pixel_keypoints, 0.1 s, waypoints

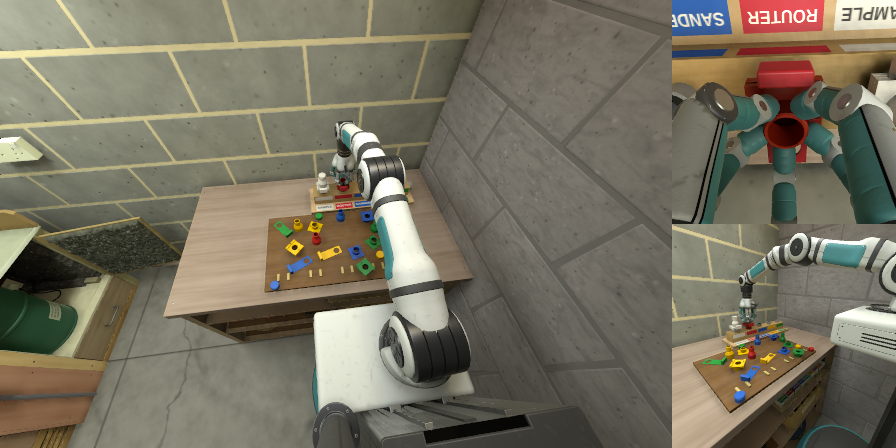R 34 -208 1059, -1 59 81, -67 -61 43, 25, tips 0 -19 146, 20 -6 146, 13 17 146, -12 17 146, -18 -6 146. Base. Head -7 54. Camera 876, 0 -58 -81

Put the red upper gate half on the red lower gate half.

R507405508508439510504434504t501524484i465508473m477471472r523474476l533510475 B500500500
